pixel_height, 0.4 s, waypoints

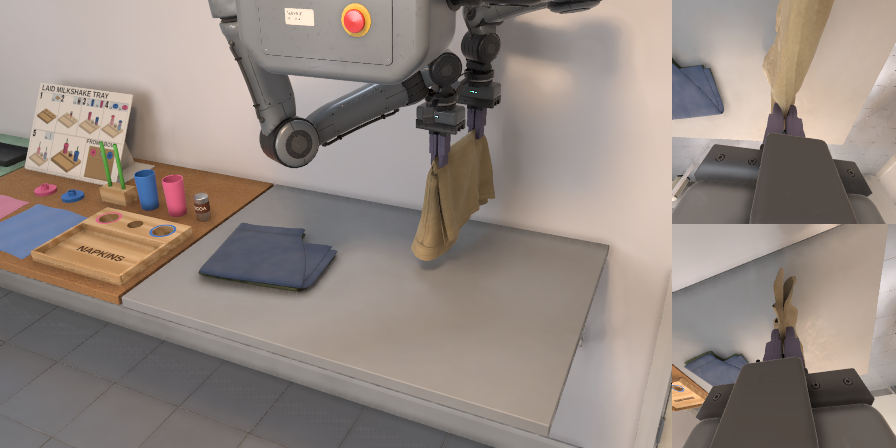R 312 586 1563, 0 100 0, 82 0 -57, 8. L 203 586 1401, 0 100 0, 82 0 -57, 8. Base. Camera 887, -2 46 89, 100 4 0

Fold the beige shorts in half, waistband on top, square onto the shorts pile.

R474136286501504502498 L435163285507503500498 B500500500
